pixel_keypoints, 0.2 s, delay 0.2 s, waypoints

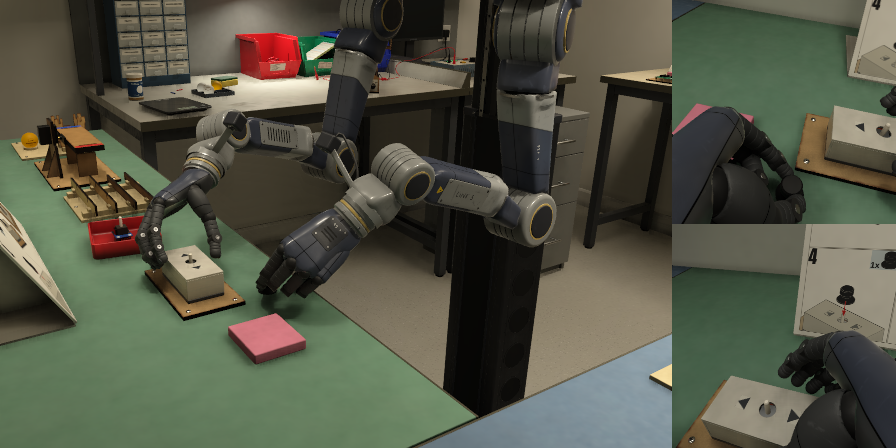R -215 42 960, 28 92 -28, -83 8 -55, 67, tips 15 6 125, 21 87 126, 4 88 125, -13 88 122, -27 89 109. L -93 78 925, -59 59 55, 47 -31 83, 6, tips 15 -31 124, 16 -60 125, 7 -43 71, -10 -40 63, -21 -40 56. Base. Camera 435, 1 -93 -36

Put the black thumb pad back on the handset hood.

R344378543384479543334485548t500500500i500501500m500500500r500501500l500500500 L453444488410521487402528492t501488496i502511496m500500496r500500496l500500498 B500500500
